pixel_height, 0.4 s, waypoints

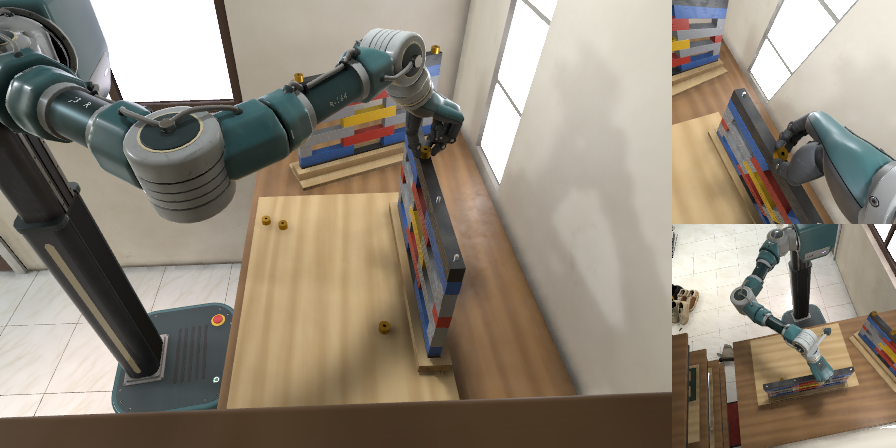R 151 445 650, -1 100 -1, 86 2 52, 14, tips 15 33 124, 23 62 124, 6 62 125, -10 40 60, -21 40 55. Base. Camera 743, -1 70 72, 100 2 0

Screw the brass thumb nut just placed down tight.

R424148299500596499486t502514496i499495499m500492497r500501497l500501497 B500500500
